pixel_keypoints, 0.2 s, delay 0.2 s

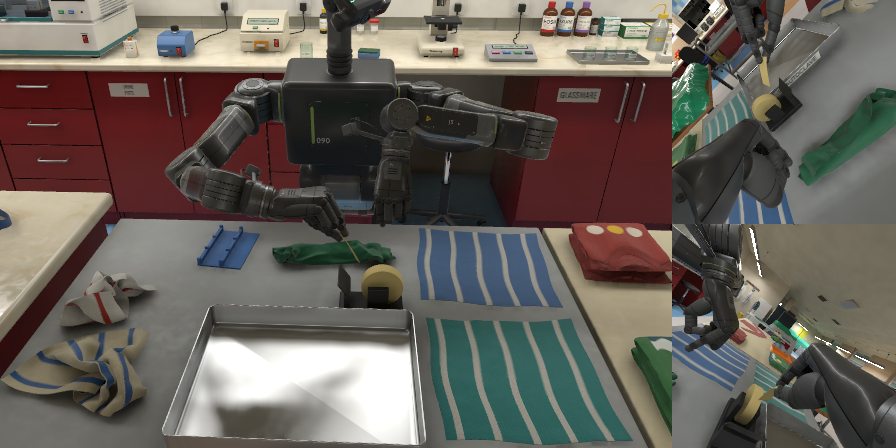R 7 16 1047, 63 69 36, 78 -51 -37, 0, tips 15 41 125, 17 53 126, 6 45 63, -10 43 56, -22 42 51. L 102 -7 1223, 2 79 62, 15 -61 78, 0, tips 21 -44 80, 17 -49 125, 6 -44 74, -10 -40 66, -22 -39 59. Base. Camera 1520, 0 -86 -51

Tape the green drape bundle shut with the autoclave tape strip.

R458431535495506523503499521t502516494i502485494m500500500r500500500l501499500 L550417503549488497546495497t500500500i500500500m500500500r500500501l500500500
